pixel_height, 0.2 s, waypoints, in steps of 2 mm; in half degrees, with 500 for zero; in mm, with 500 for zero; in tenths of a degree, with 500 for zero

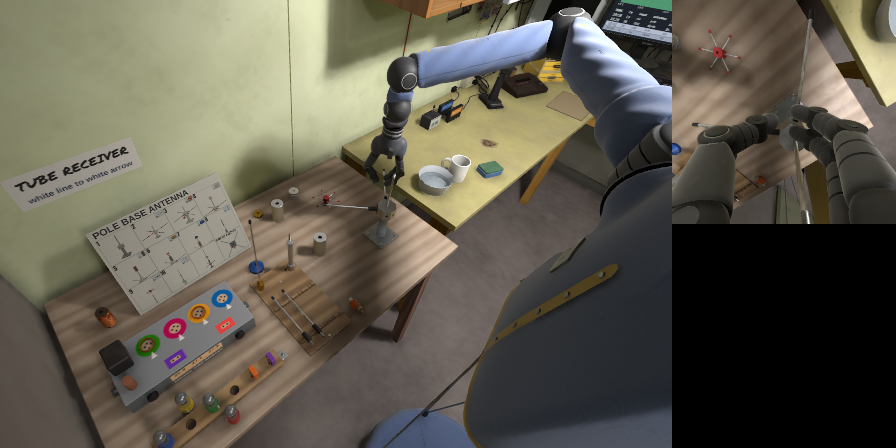R 205 795 934, -1 100 2, 100 1 -1, 13, tips 0 -19 176, 15 17 177, -15 18 177. Base. Camera 1837, 5 74 67, 100 -6 0

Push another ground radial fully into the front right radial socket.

R365173530500494499499t500500499i500500500m500500501 B500500500
